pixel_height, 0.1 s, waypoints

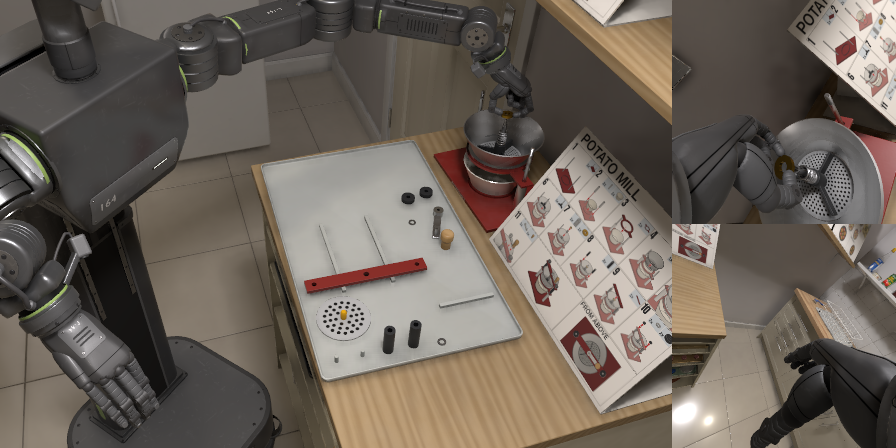R -254 694 430, 0 100 0, 84 0 -54, 81, tips 13 -10 103, 18 89 104, 3 90 105, -11 90 102, -24 88 86. L 361 822 1150, -7 100 -4, -99 -6 15, 11, tips 14 -22 90, 14 -54 92, 5 -37 56, -8 -35 49, -18 -34 45. Base. Camera 1012, 0 70 71, 100 0 0

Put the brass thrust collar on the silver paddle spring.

R118384318500500500500 L506118188500500499496t500499499i500503499m500500500r500500500l500500500 B500500500
